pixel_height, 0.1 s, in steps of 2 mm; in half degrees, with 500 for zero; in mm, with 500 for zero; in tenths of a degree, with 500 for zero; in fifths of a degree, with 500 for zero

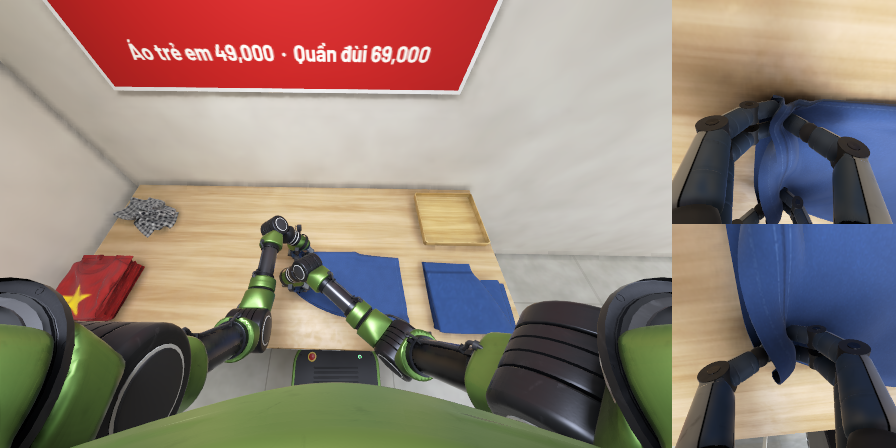R -152 901 272, 4 100 1, 100 -4 -4, 2, tips 0 -7 138, 12 11 142, -12 12 142. L -148 902 413, -1 100 0, 100 1 -4, 3, tips 0 7 139, 12 -13 143, -12 -13 143. Base. Head 0 57. Camera 1719, 0 84 54, 100 0 0

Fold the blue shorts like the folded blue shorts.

R298287408500500500513t500488507i500508504m500507504 L302255407500500500509t500511506i500495503m500495503 B500500500
